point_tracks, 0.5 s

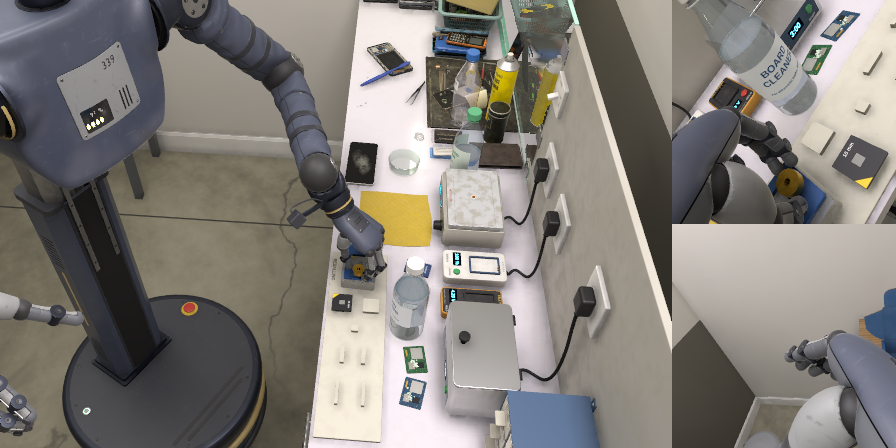R -293 143 676, 83 46 31, -13 71 -69, 96, tips 15 -12 123, 21 106 124, 4 106 125, -13 107 122, -28 104 102. L 45 89 1326, -1 68 73, -84 -40 36, 27, tips 15 -26 124, 24 -68 125, 7 -68 125, -10 -40 66, -21 -39 59. Base. Camera 1097, 1 -68 -74
0: (-72.5, 313.9, 0.638)
1: (70.9, 317.2, 0.716)
2: (21.8, 414.8, 0.636)
3: (0.015, -0.012, 0.123)
4: (0.021, 0.106, 0.124)
5: (0.004, 0.106, 0.125)
6: (-0.013, 0.107, 0.122)
7: (-0.028, 0.104, 0.102)
10: (359.8, 226.8, 1.239)
11: (347.5, 262.5, 1.335)
12: (367.4, 272.4, 1.318)
13: (0.015, -0.026, 0.124)
14: (0.024, -0.068, 0.125)
15: (0.007, -0.068, 0.125)
16: (-0.010, -0.040, 0.066)
17: (-0.021, -0.039, 0.059)
base: (0.000, 0.000, 0.000)

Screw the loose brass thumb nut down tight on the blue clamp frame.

0: (-72.5, 314.9, 0.638)
1: (71.1, 318.0, 0.716)
2: (21.9, 415.7, 0.636)
10: (359.6, 227.5, 1.238)
11: (347.8, 272.6, 1.318)
12: (367.2, 262.9, 1.335)
17: (-0.021, -0.039, 0.060)
